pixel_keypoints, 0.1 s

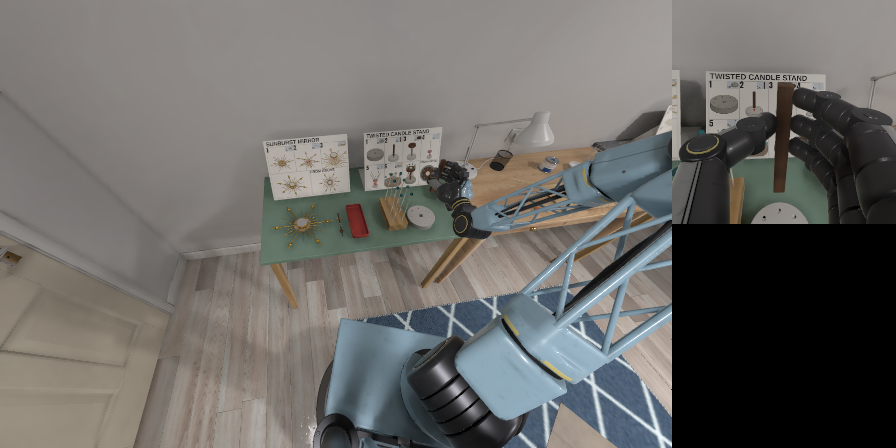R 415 -204 879, -3 -75 66, 100 -3 1, 11, tips 0 -18 175, 30 16 178, 0 16 178, -30 16 178. Base. Camera 1671, 0 -61 -80

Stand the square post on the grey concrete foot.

R613467543600436535604436535t500512496i500492497m500494498r500493498 B500500500
